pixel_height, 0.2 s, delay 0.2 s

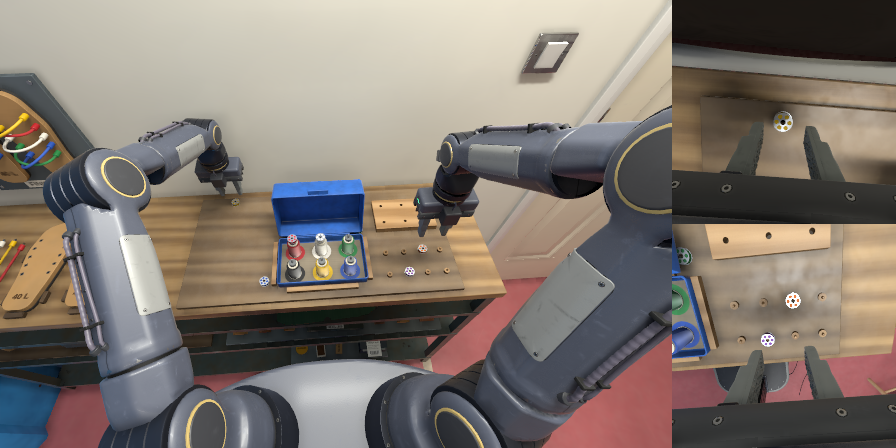R 219 551 390, 0 100 0, 100 0 7, 40. L -308 644 598, -1 99 14, 100 0 7, 40. Base. Head -4 53. Camera 716, 0 80 59, 100 0 0

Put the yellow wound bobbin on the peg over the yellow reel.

R432229165500500500500 L234199029500500500500 B500500500 E501500
